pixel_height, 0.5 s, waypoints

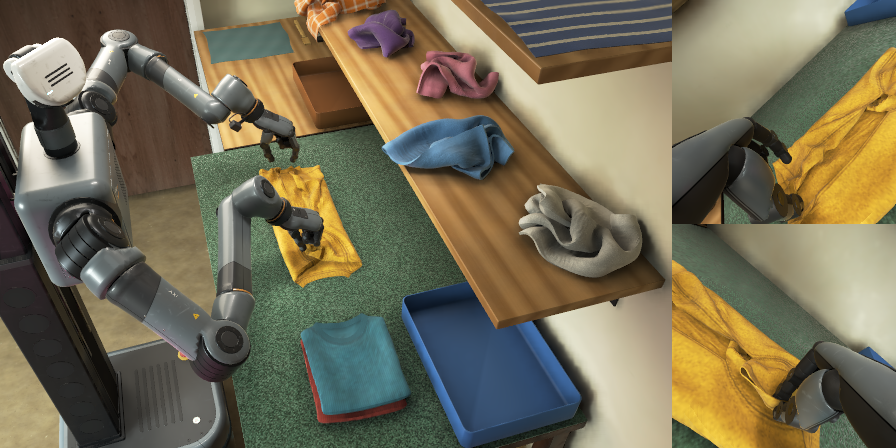R -87 1036 1047, 1 100 1, 96 -1 29, 0, tips 14 37 124, 24 49 124, 6 45 63, -14 43 56. L -159 977 1319, 2 100 0, -99 2 -11, 24, tips 17 -19 124, 26 -74 125, 6 -44 75, -13 -40 66. Base. Camera 1070, -1 68 73, 100 2 0

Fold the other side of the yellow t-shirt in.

R299246031500500500501t504514496i499488495m500500500r500500500 L281155093500500500501t500500500i500500500m500500500r500500499 B500500500
